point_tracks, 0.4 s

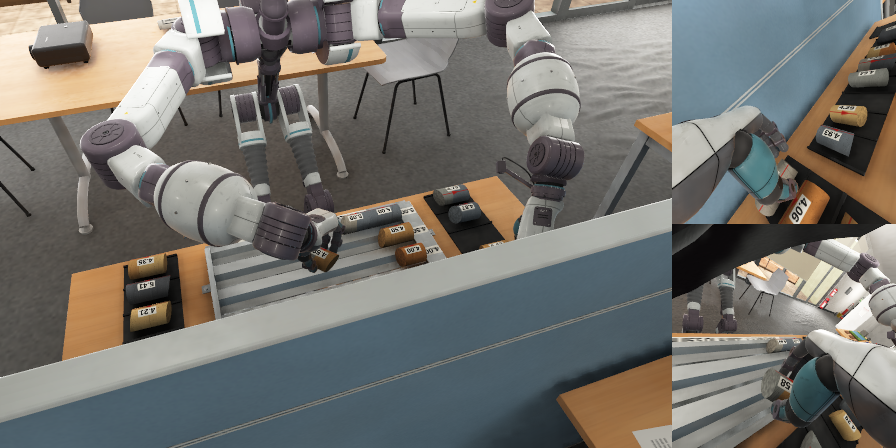R -35 69 1010, 8 65 76, 50 -68 53, 41, tips 22 27 153, 31 88 155, 6 89 154. L 394 103 993, -3 77 64, 24 -61 75, 49, tips 21 -23 153, 30 -93 155, 6 -93 155. Base. Camera 873, -1 -71 -71
0: (313.1, 218.9, 0.919)
1: (311.9, 264.3, 0.993)
2: (326.3, 244.6, 1.026)
3: (0.022, 0.027, 0.153)
4: (0.031, 0.088, 0.155)
5: (0.006, 0.089, 0.154)
10: (532.5, 228.3, 0.916)
11: (514.7, 259.6, 1.018)
12: (516.5, 281.4, 0.967)
13: (0.021, -0.023, 0.153)
14: (0.030, -0.093, 0.155)
15: (0.006, -0.093, 0.155)
base: (0.000, 0.000, 0.000)

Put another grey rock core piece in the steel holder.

0: (345.9, 199.9, 0.962)
1: (345.2, 242.5, 1.041)
2: (346.7, 226.9, 1.070)
3: (0.025, 0.057, 0.145)
4: (0.030, 0.068, 0.150)
5: (0.007, 0.079, 0.151)
10: (546.1, 235.4, 0.909)
11: (523.4, 266.6, 1.011)
12: (538.7, 289.3, 0.958)
13: (0.022, -0.023, 0.153)
